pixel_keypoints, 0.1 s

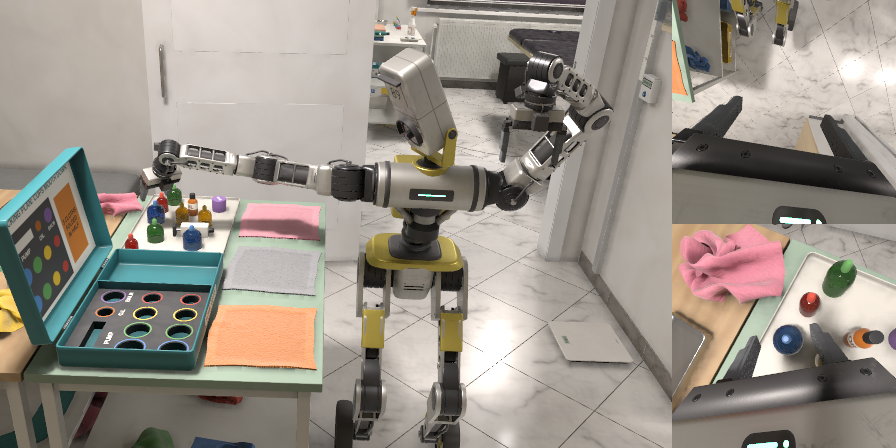R -567 -94 2106, -40 54 74, 76 -25 60, 70. L 446 -153 1555, -5 90 43, 100 5 1, 110. Base. Camera 955, 5 -90 -43

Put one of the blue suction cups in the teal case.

R328434507307472507332462506 L700325500 B500500500
